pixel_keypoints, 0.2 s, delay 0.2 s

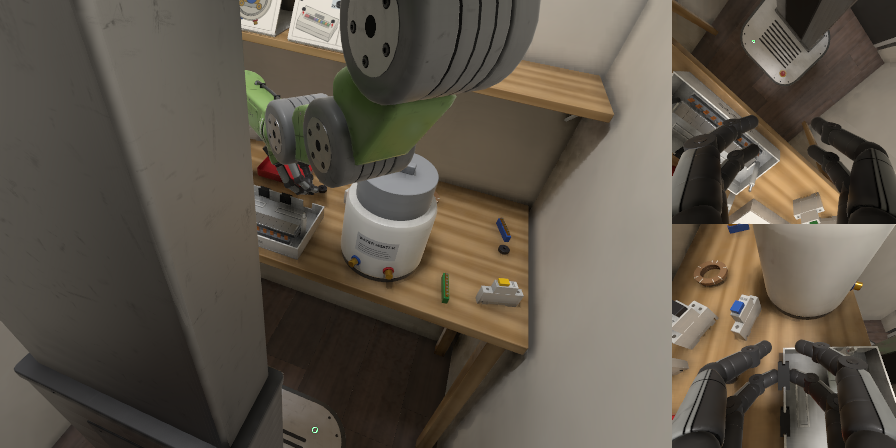R -57 -93 931, 54 75 39, -35 62 -71, 25, tips 19 -21 146, 18 20 147, -18 11 145, -18 -12 145. L -284 -20 757, -8 73 68, -91 23 -35, 58, tips 18 37 146, 18 -37 147, -18 -37 146, -18 37 147. Base. Camera 1442, 8 -73 -68

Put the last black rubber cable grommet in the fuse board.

R447388512479440515471457510t500500500m500484492r500517492 L343407501333490500377476502t500500500i500500500m500500500r500500500
